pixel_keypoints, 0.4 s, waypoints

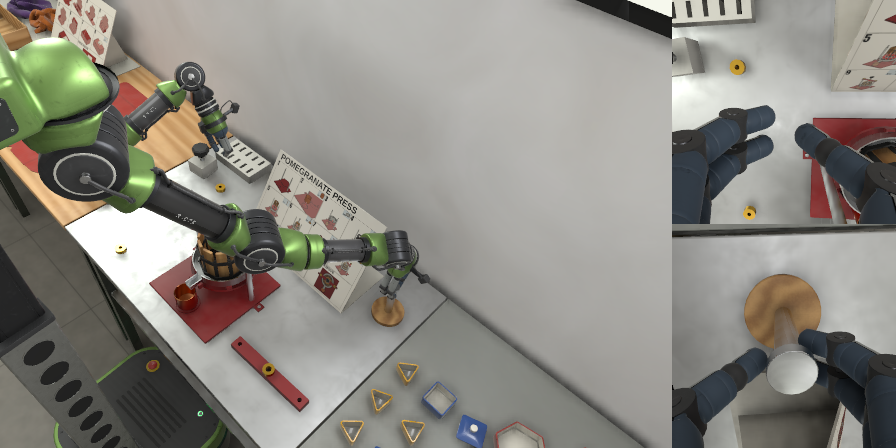R 160 175 1415, -10 68 72, -65 51 -57, 22, tips 0 -20 145, 12 18 147, -12 19 146. L -327 -215 1485, 1 51 86, 64 66 -40, 14, tips 0 16 145, 12 -15 147, -12 -14 146. Base. Camera 1291, 6 -66 -75

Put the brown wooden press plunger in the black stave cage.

R566552500561588498554598502t500506500i500499499m500493500 L377344500388390501384383499t500500500i500500500m500501500 B500500500
